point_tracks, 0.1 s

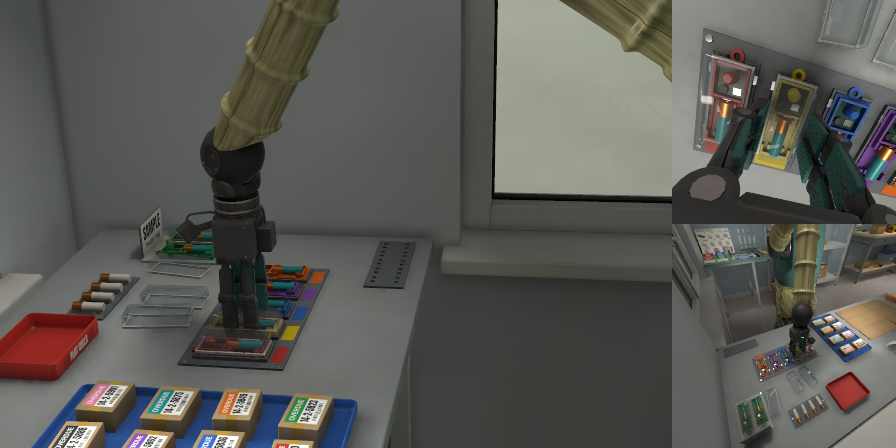R -129 121 1446, 4 94 35, 18 -35 92, 42. Base. Camera 655, -4 -94 -35
0: (238.1, 229.0, 1.404)
1: (238.9, 316.8, 1.417)
2: (250.2, 298.2, 1.475)
base: (0.000, 0.000, 0.000)

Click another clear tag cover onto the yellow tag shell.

0: (238.5, 233.8, 1.407)
1: (240.5, 319.4, 1.426)
2: (249.4, 304.5, 1.471)
